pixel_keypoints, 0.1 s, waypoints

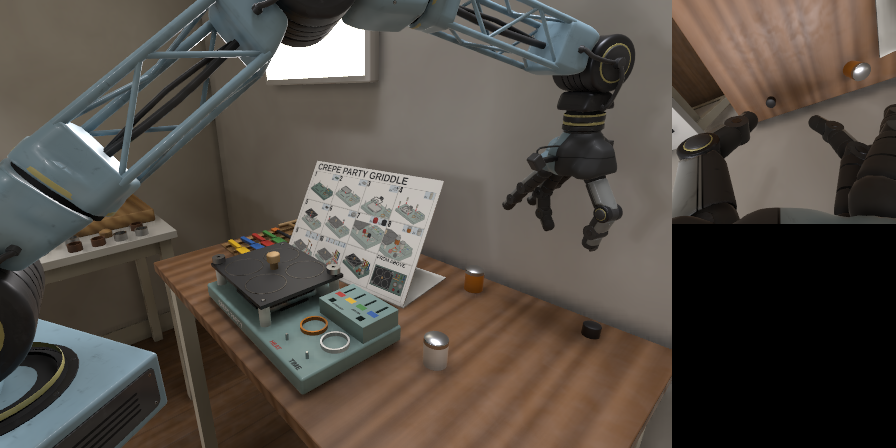R 423 7 711, 9 92 37, -27 -34 90, 70, tips 0 -48 176, 30 125 156, 0 45 178, -30 125 157. Base. Camera 484, -3 -94 -34

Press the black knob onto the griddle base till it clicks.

R758414492771523497725498493t500500500i500500500m500501500r500500500 B500500500
